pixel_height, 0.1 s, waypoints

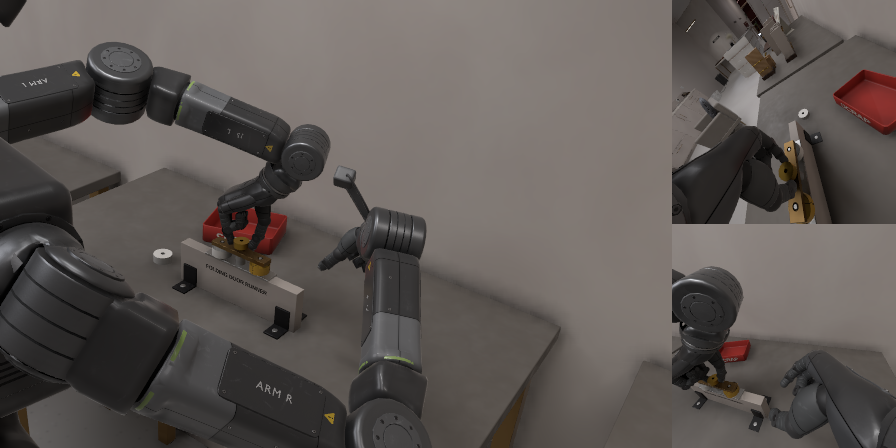R 57 598 1006, -56 74 36, 54 0 84, 20, tips 15 23 124, 15 70 126, 6 44 74, -10 40 66, -21 39 60. L -97 657 1137, 0 100 1, 96 1 -29, 13, tips 14 -28 124, 16 -68 126, 7 -45 63, -10 -43 56, -22 -41 51. Base. Camera 787, 5 47 88, 100 -10 0

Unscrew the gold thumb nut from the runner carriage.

R333256190500500500501t500500500i500500500m500499499r500500499l500499499 L242239131500555500504t500504500i500500499m500500500r500500500l500500500 B500500500
